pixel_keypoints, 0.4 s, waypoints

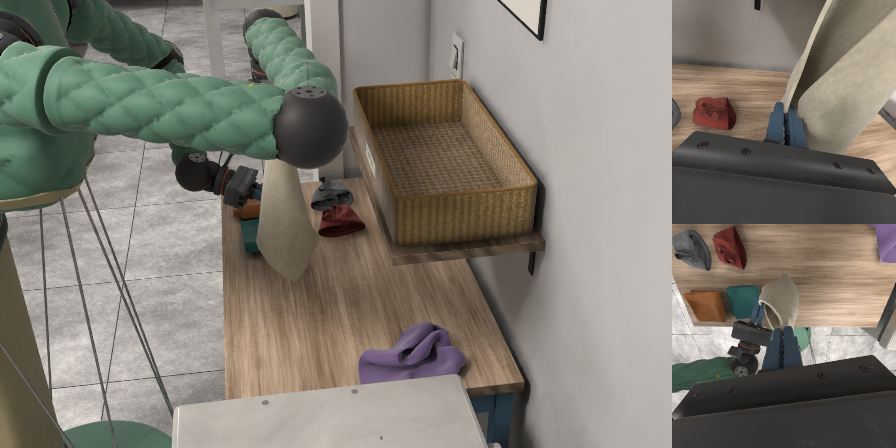R -124 -199 1728, 7 85 53, 35 48 -81, 3. L -125 -56 1893, 95 30 -3, -19 52 -83, 4. Base. Camera 1871, -3 -85 -52

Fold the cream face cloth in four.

R430283488436359490439365494 L396419498440457496446446498 B500500500
